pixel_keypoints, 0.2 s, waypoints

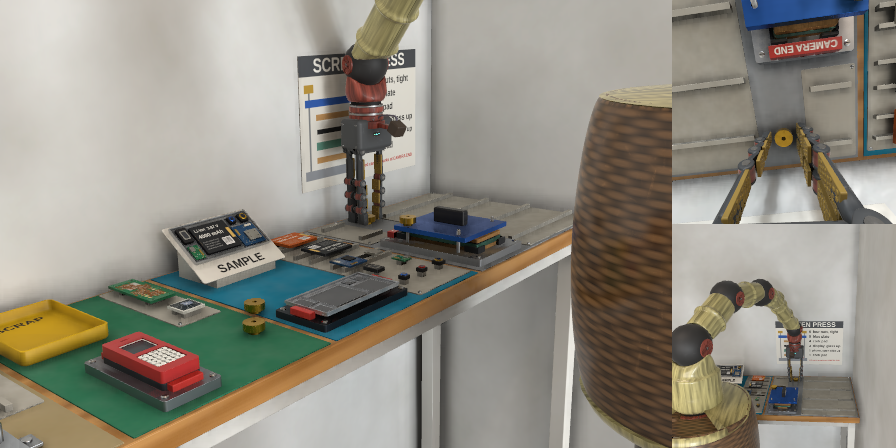R 61 -26 1459, 3 97 26, -72 20 -67, 40. Base. Camera 366, -2 -97 -25

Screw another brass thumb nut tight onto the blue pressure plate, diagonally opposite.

R530387501538475496523482504
